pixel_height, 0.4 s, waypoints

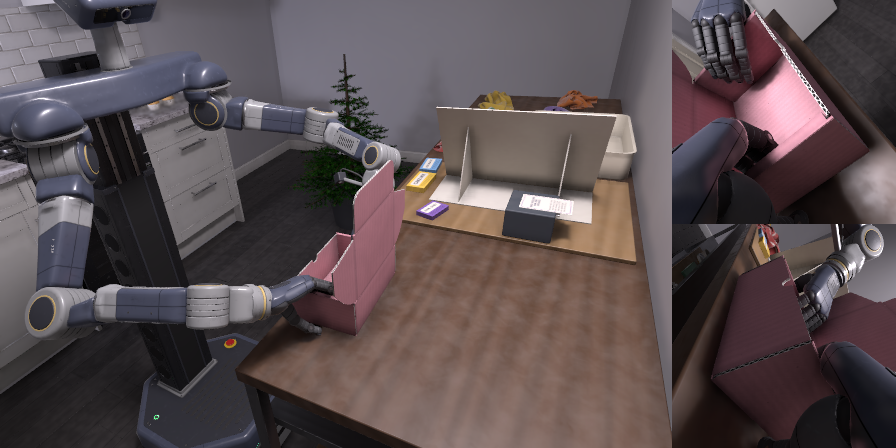R -70 560 627, 61 79 1, 48 -39 79, 42, tips 16 18 125, 20 79 126, 4 73 125, -13 73 122, -27 81 110. L 33 563 813, 10 99 0, 44 -5 89, 36, tips 15 -21 124, 21 -72 125, 4 -72 125, -12 -73 121, -28 -75 109. Base. Camera 587, -4 49 87, 100 8 0

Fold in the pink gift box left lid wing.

R321304055497496521497t500502499i501495500m500500500r500500500l500495500 L365248053481492494499t499500500i500500500m500500500r500500500l500500499 B500500500
